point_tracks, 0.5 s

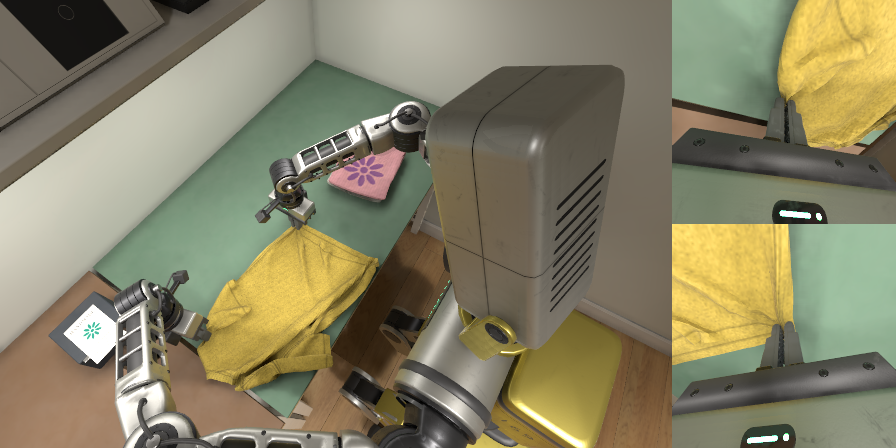R -107 0 933, 2 51 86, -84 -46 30, 4. L -306 256 786, 26 56 79, 91 12 -39, 3. Base. Camera 1595, -2 -51 -86
0: (289.8, 197.9, 0.830)
1: (299.4, 224.9, 0.930)
2: (292.4, 220.9, 0.937)
10: (169.1, 316.0, 0.691)
11: (206.3, 335.0, 0.781)
12: (198.8, 332.6, 0.790)
base: (0.000, 0.000, 0.000)

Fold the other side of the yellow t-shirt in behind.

0: (289.9, 198.3, 0.832)
1: (300.0, 225.6, 0.931)
2: (291.9, 220.9, 0.939)
10: (170.8, 317.0, 0.693)
11: (207.7, 336.1, 0.783)
12: (200.3, 333.6, 0.792)
